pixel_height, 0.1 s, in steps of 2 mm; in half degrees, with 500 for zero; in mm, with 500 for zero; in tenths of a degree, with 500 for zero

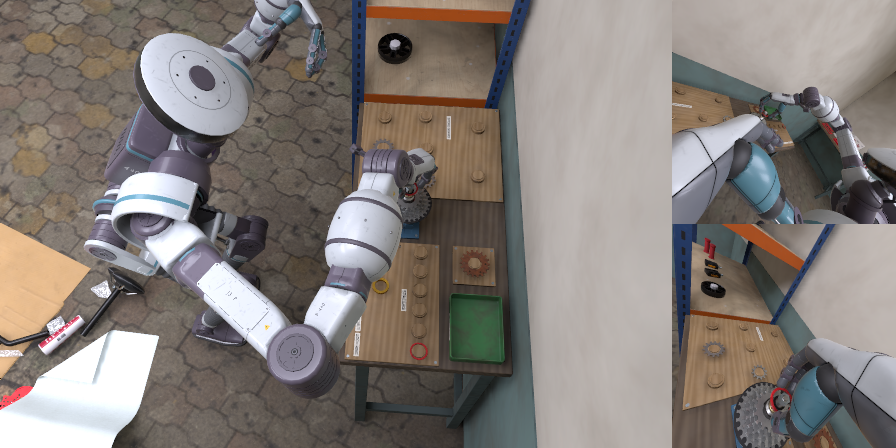R 155 1359 844, 0 100 0, 76 0 65, 36, tips 21 28 153, 33 85 154, 9 85 154. L -149 1190 1128, -52 32 -80, -86 -19 48, 119, tips 21 14 152, 30 -130 154, 6 -130 154. Base. Camera 2341, -2 88 48, 100 2 0

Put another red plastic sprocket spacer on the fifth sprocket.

R409188483500500500485t500504499i500498500m500499499 L285053575t500500500i500500500m500500500 B500500500
